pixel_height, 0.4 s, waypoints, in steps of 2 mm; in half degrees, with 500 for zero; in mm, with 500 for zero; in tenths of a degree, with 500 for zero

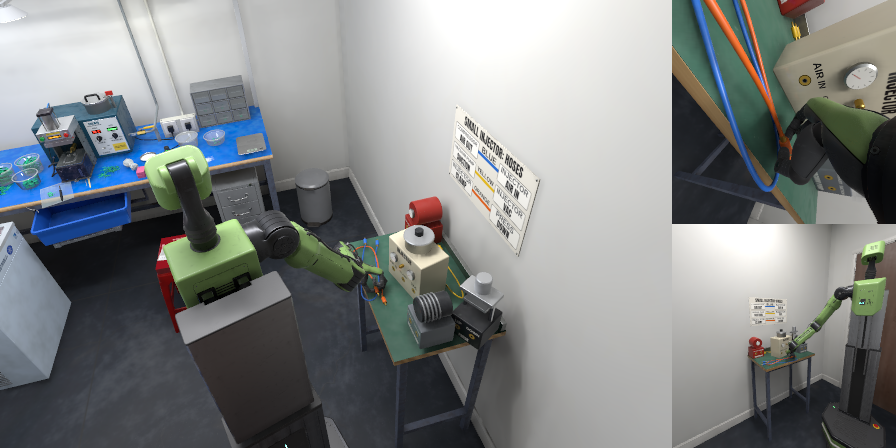R 64 1319 1113, 18 82 -54, 95 0 32, 3, tips 17 34 106, 18 59 108, 6 45 63, -11 43 56. Base. Camera 2131, -5 65 76, 100 7 0

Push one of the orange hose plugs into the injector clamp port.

R372276411502487513497t503520488i504483489m500500500r500500500 B500500500
